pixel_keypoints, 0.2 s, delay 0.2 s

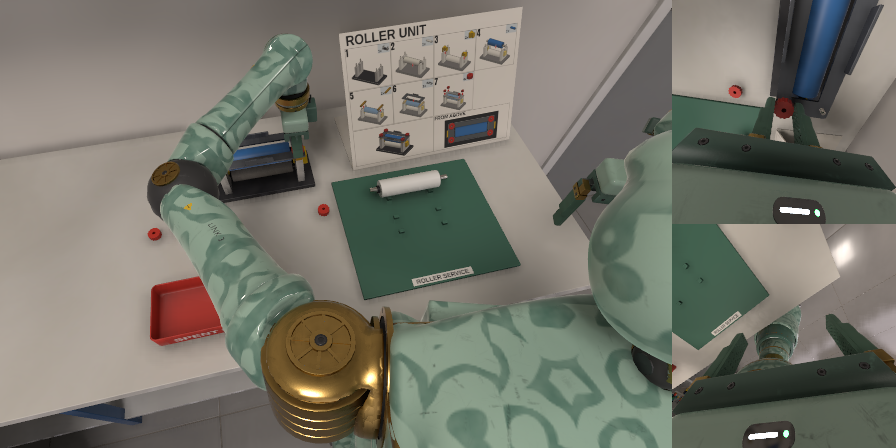R 423 -3 612, -1 53 85, 99 14 -8, 110. L -84 -166 814, -1 53 85, -17 -84 52, 25. Base. Camera 1584, 0 -53 -85

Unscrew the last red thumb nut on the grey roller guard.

R812425501 L455315500457381488464386511 B500500500
